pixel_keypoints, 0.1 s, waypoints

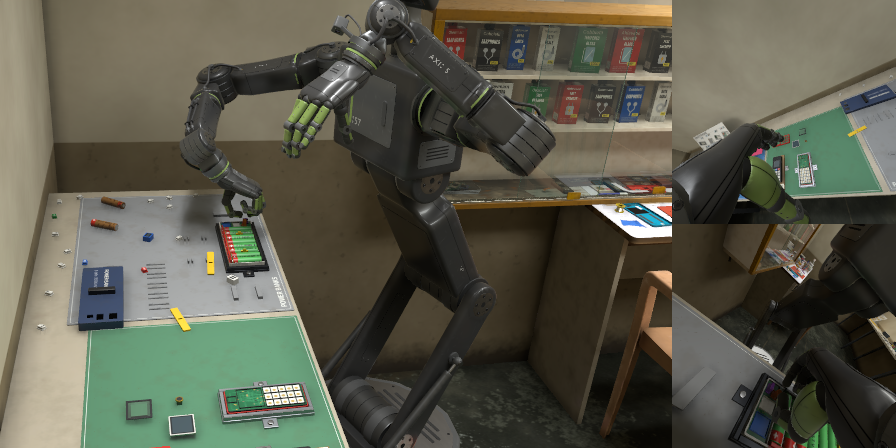R -217 -11 1877, -3 91 42, 97 -8 23, 2, tips 18 35 106, 18 59 108, 6 43 74, -11 40 66, -21 39 59. L -28 -134 1288, -7 90 43, 82 -19 53, 96, tips 15 12 123, 21 -106 124, 4 -106 125, -13 -107 122, -28 -104 102. Base. Camera 840, 7 -90 -43

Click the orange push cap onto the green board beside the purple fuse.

R410423500407492501412492500t500504501i501495501m500501499r501500499l501500500 L487270500510370500452384500 B500499500
